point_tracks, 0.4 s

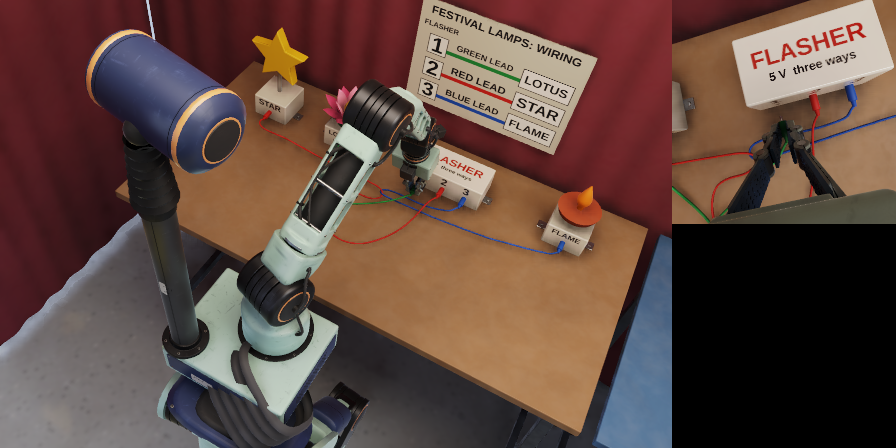R 196 -94 1666, 9 39 92, 87 42 -26, 11. Base. Camera 1273, 7 -62 -78
0: (414.3, 163.0, 1.555)
1: (407.6, 182.9, 1.670)
2: (418.9, 188.0, 1.662)
base: (0.000, 0.000, 0.000)

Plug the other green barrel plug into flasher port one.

0: (414.9, 161.9, 1.560)
1: (410.5, 182.5, 1.673)
2: (417.6, 185.7, 1.667)
